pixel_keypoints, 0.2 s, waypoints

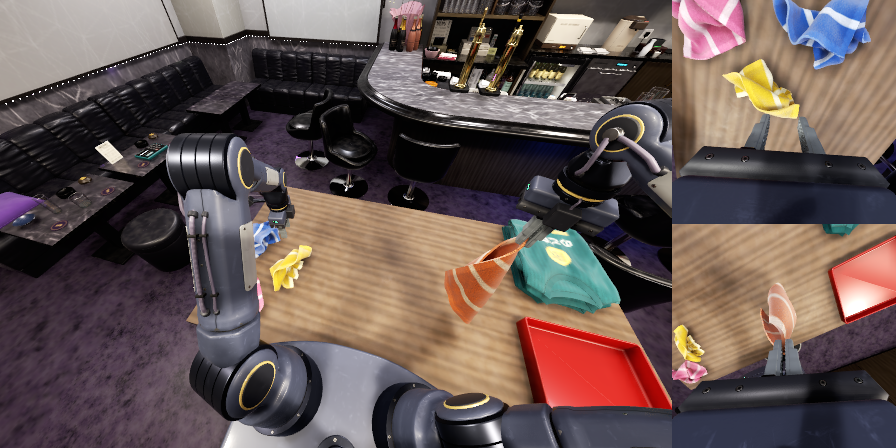R 378 30 445, 0 65 76, 81 45 -38, 3. L -181 20 804, 0 65 76, 6 -76 65, 40. Base. Camera 820, 0 -65 -76

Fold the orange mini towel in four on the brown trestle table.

R709444537658506531674515530 L442471500451497500447517500 B500500500
